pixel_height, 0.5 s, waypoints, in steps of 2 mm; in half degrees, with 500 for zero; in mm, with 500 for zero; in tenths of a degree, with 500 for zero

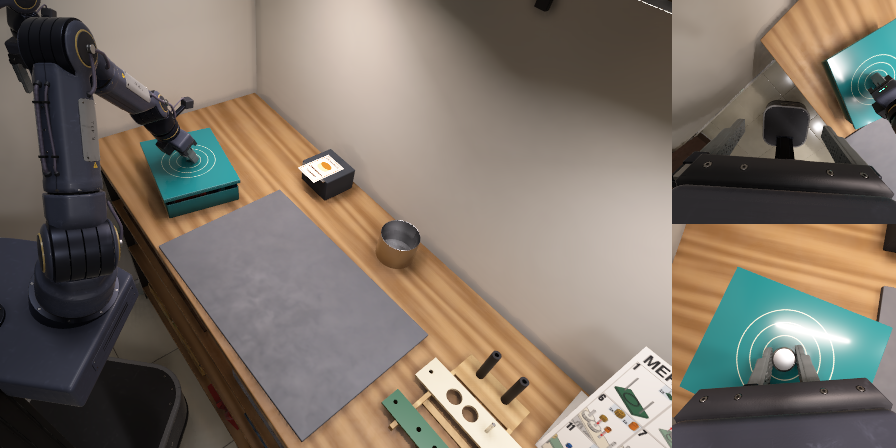R -319 836 987, 23 90 36, 84 0 -54, 31. L -597 637 942, 0 100 0, 99 0 -11, 110. Base. Camera 1791, 9 73 68, 99 -12 0

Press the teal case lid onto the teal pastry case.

R188157473500500500469 L053090577 B500500500
